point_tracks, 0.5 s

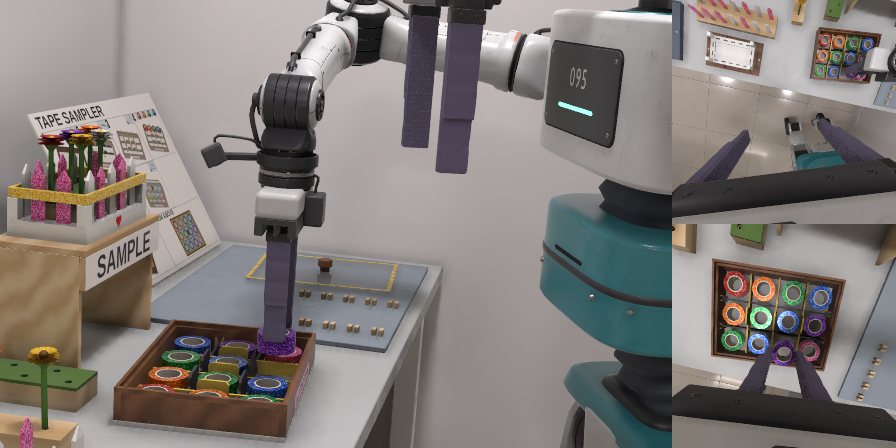R -68 116 1216, -7 97 21, 11 -20 97, 42. L 84 -68 903, -7 97 21, -14 -22 97, 128. Camera 458, 6 -97 -21
0: (282.9, 222.6, 1.190)
1: (272.6, 331.1, 1.186)
2: (281.1, 315.2, 1.246)
10: (443.7, 3.0, 0.877)
11: (413.6, 132.7, 0.975)
12: (452.5, 158.3, 0.832)

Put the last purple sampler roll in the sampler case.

0: (282.2, 252.4, 1.200)
1: (272.4, 359.4, 1.198)
2: (280.1, 343.8, 1.253)
10: (443.6, 3.1, 0.877)
11: (413.6, 132.7, 0.975)
12: (452.6, 158.4, 0.832)
